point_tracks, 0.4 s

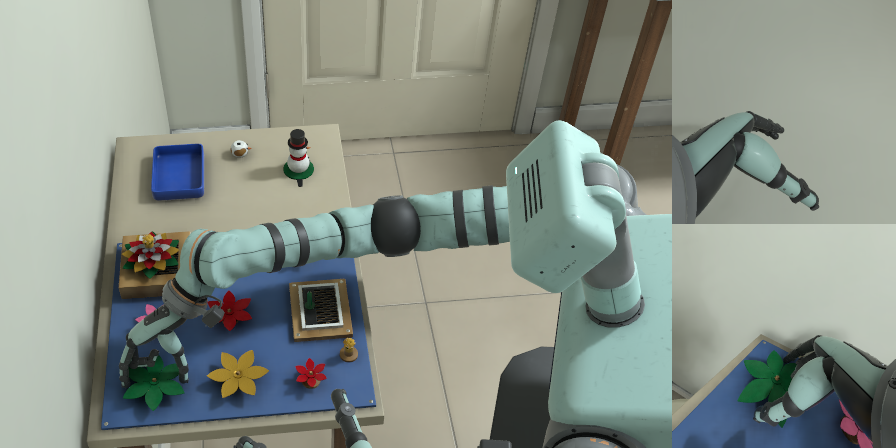R -262 223 1280, 3 93 36, -99 6 -8, 47, tips 13 -2 104, 13 80 105, 5 37 63. L -35 170 754, -58 -69 43, 78 -31 55, 81, tips 13 10 103, 18 -89 104, 3 -90 105. Camera 1917, 1 -68 -73
0: (144.4, 302.5, 1.238)
1: (176.9, 375.8, 1.283)
2: (129.6, 379.4, 1.278)
3: (0.013, -0.002, 0.104)
4: (0.013, 0.080, 0.105)
5: (0.005, 0.037, 0.063)
10: (379.8, 542.3, 0.702)
11: (339.9, 398.2, 0.782)
12: (244.9, 450.1, 0.727)
13: (0.013, 0.010, 0.103)
14: (0.018, -0.089, 0.104)
15: (0.003, -0.090, 0.105)

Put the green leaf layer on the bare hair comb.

0: (144.3, 302.9, 1.237)
1: (173.5, 376.4, 1.283)
2: (132.9, 379.6, 1.278)
3: (0.013, 0.004, 0.104)
4: (0.013, 0.074, 0.105)
10: (379.7, 542.3, 0.702)
11: (339.8, 398.3, 0.782)
12: (244.7, 450.1, 0.727)
15: (0.003, -0.089, 0.105)
